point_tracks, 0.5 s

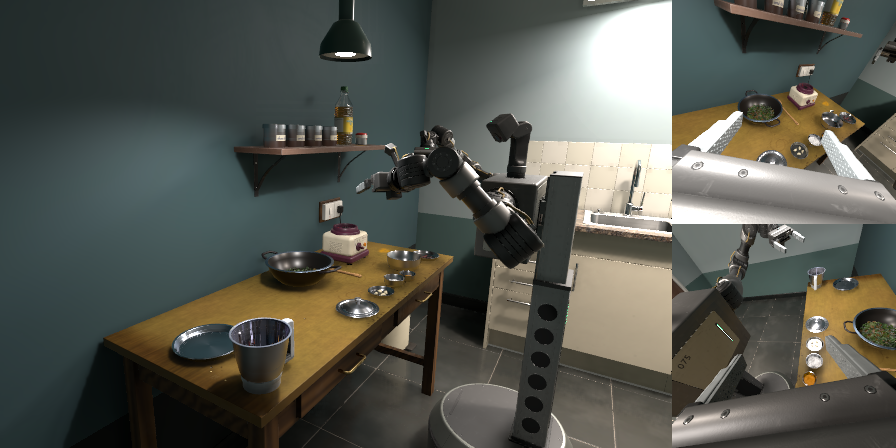R 381 -245 1718, -22 66 -72, -97 -6 25, 110. L 125 -101 1188, -32 13 94, 94 -2 33, 110. Camera 612, 2 -97 -22
0: (426.2, 150.4, 1.804)
1: (440.2, 165.7, 1.702)
2: (409.0, 165.1, 1.734)
10: (396.3, 179.5, 1.076)
11: (397.0, 189.0, 1.210)
12: (356.9, 188.8, 1.167)

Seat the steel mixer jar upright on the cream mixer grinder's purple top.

0: (427.3, 137.4, 1.791)
1: (441.5, 152.1, 1.689)
2: (410.0, 151.7, 1.722)
10: (397.7, 157.9, 1.063)
11: (398.4, 169.9, 1.197)
12: (357.8, 168.9, 1.154)
